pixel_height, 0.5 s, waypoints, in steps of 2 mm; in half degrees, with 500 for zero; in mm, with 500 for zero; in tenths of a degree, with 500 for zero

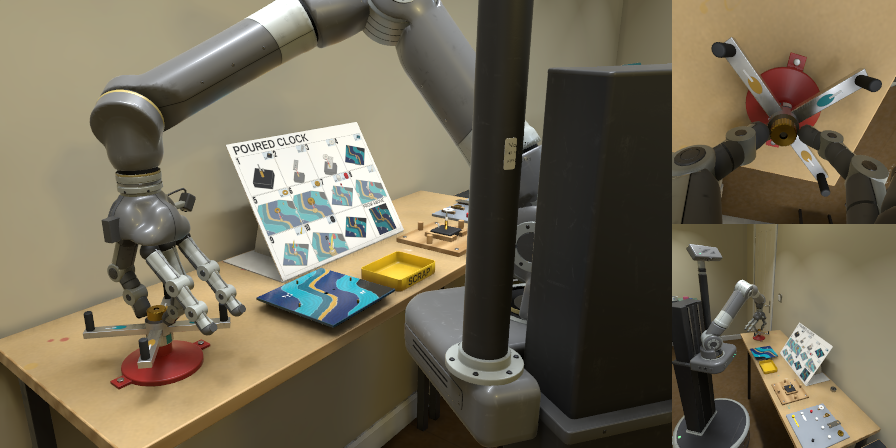R -271 361 767, 0 100 0, 88 0 -48, 30, tips 0 -28 175, 30 126 155, 0 26 178, -30 126 156. Base. Camera 1315, -1 30 95, 100 2 0

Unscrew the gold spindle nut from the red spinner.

R154307477500617500507t500497500i500499501m500503500r500500500 B500500500
